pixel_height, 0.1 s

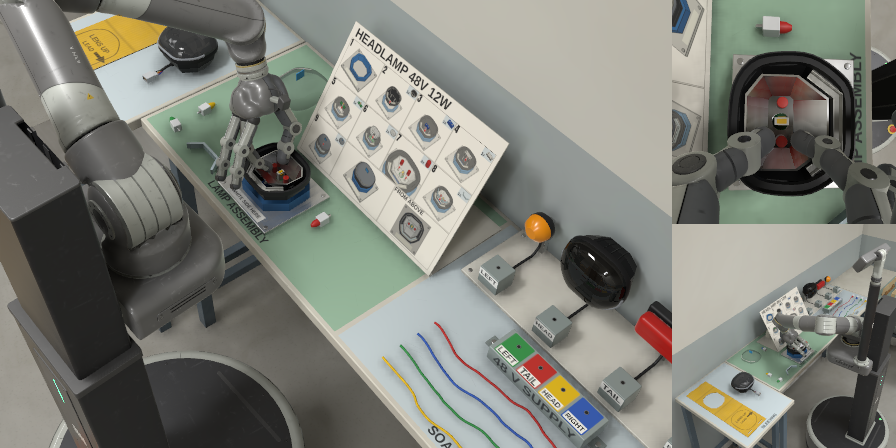R -106 1253 1205, 19 91 -37, -81 -6 -58, 14, tips 0 -21 176, 30 104 171, 0 17 178, -30 105 172. Camera 1322, 1 77 64, 100 -1 0

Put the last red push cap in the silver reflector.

R272155076500500500503t500498500i500500499m500500500r500500500
